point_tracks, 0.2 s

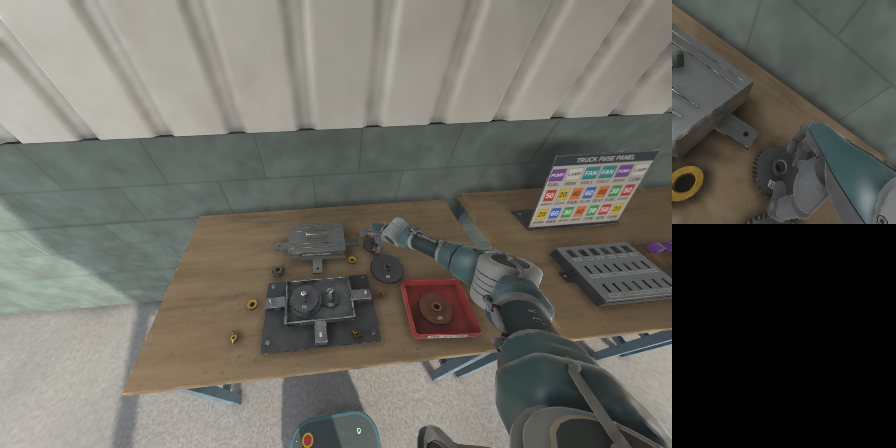R 155 79 919, -7 67 74, -8 -74 67, 28, tips 16 17 107, 16 76 108, 6 44 74, -10 40 66, -21 39 59. Base. Head -8 47. Camera 1569, 0 -68 -73
0: (379.2, 222.5, 0.830)
1: (373.9, 246.9, 0.903)
2: (371.7, 237.6, 0.935)
3: (0.016, 0.017, 0.107)
4: (0.016, 0.076, 0.108)
5: (0.006, 0.044, 0.074)
6: (-0.010, 0.040, 0.066)
7: (-0.021, 0.039, 0.059)
base: (0.000, 0.000, 0.000)
head: (-0.141, 0.819)

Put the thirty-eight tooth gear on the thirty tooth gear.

0: (378.9, 223.8, 0.836)
1: (373.6, 247.5, 0.910)
2: (371.5, 239.1, 0.939)
3: (0.017, 0.022, 0.107)
4: (0.017, 0.071, 0.108)
